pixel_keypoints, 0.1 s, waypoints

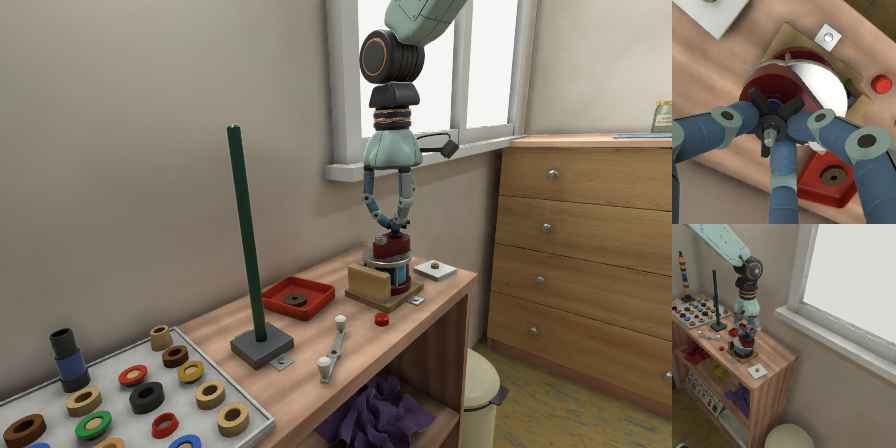R 97 -8 574, 5 96 28, -65 25 -72, 16, tips 0 -27 146, 9 5 147, -10 5 146. Base. Camera 289, -5 -96 -28

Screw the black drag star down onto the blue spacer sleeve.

R554385504559490491551493516t500515494i477487484m521488485 B500500500
